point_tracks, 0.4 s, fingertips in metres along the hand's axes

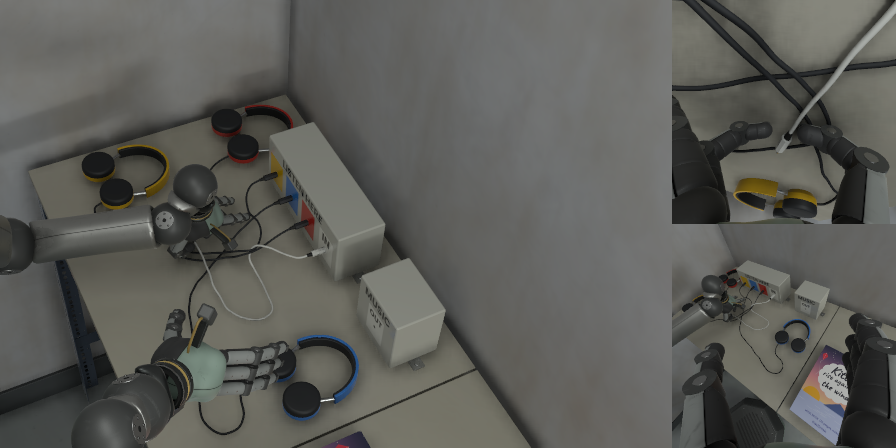R -147 155 1328, 33 -21 92, 89 38 -23, 126, tips 0 -75 145, 23 74 147, 0 74 147, -23 74 147. L -266 36 1952, -9 43 90, -71 60 -37, 23, tips 0 22 128, 23 -102 130, 0 -19 130, -23 -102 129. Base. Camera 2374, 6 -65 -76
0: (181.9, 371.7, 1.217)
1: (176.7, 317.5, 1.344)
2: (272.8, 362.9, 1.311)
3 thumb: (0.000, -0.075, 0.145)
4 index: (0.023, 0.074, 0.147)
5 middle: (0.000, 0.074, 0.147)
6 ring: (-0.023, 0.074, 0.147)
10: (196.2, 214.0, 1.844)
11: (189.6, 248.1, 1.944)
12: (206.5, 234.6, 1.960)
13 thumb: (0.000, 0.022, 0.128)
14 index: (0.023, -0.102, 0.130)
15 middle: (0.000, -0.019, 0.130)
16 ring: (-0.023, -0.102, 0.129)
base: (0.000, 0.000, 0.000)

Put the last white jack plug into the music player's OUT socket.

0: (181.9, 371.4, 1.218)
1: (176.8, 317.3, 1.345)
2: (272.8, 362.6, 1.311)
10: (190.2, 210.1, 1.847)
11: (186.3, 244.3, 1.947)
12: (199.5, 236.0, 1.958)
13 thumb: (0.000, 0.018, 0.128)
14 index: (0.023, -0.101, 0.130)
15 middle: (0.000, -0.013, 0.128)
16 ring: (-0.023, -0.100, 0.131)
